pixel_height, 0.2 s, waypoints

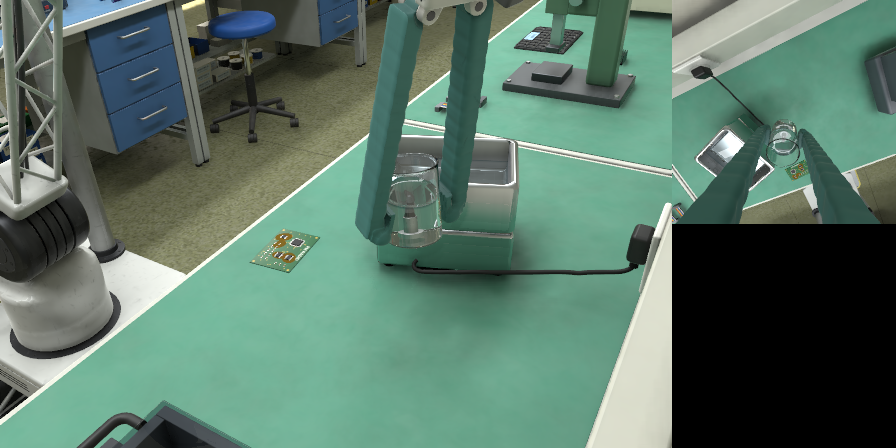R 67 402 639, -9 98 16, -90 -1 -45, 71. Camera 566, -3 55 84, 100 6 0

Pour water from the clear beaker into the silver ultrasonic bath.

R426174196488490492491
